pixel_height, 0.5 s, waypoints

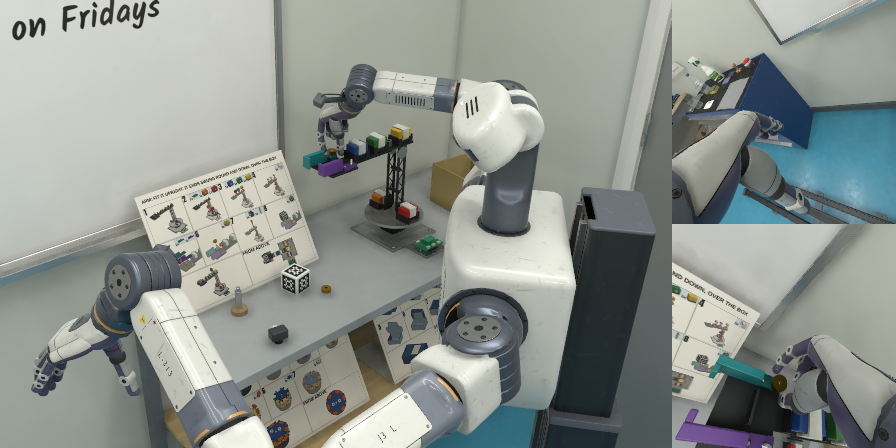R -2 746 1736, 0 100 0, -52 0 86, 10, tips 1 29 125, 28 64 126, 7 44 74, -10 41 66, -22 41 60. L -332 707 814, 0 100 0, 98 0 -19, 96, tips 15 12 123, 21 -106 124, 4 -106 125, -13 -107 122, -28 -104 102. Base. Camera 1039, 1 48 87, 100 -1 0

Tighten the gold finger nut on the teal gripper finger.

R331148293500500500490t502511499i499489498m500500500l500500500 L092382332 B500500500
